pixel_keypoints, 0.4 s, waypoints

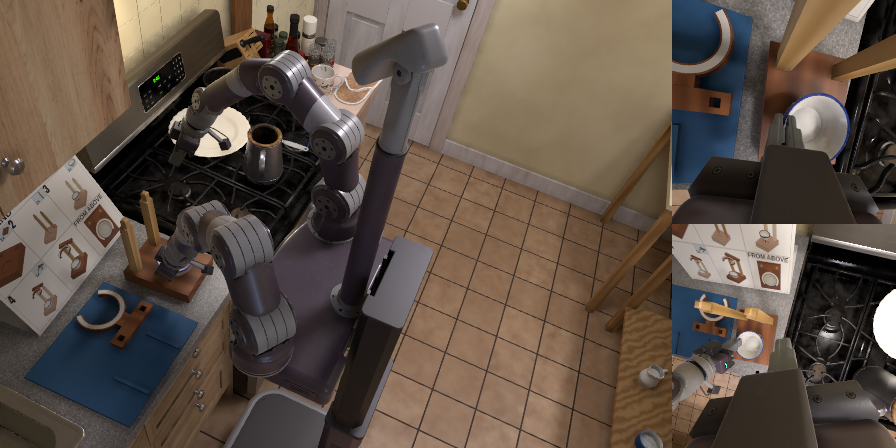R -423 -170 1550, -53 55 65, -1 -77 64, 0. L -465 129 1614, -43 33 84, 39 -77 50, 6. Base. Camera 2355, 13 -64 -76

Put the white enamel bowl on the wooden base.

R357358500 L339552502332566501329574503 B500500500
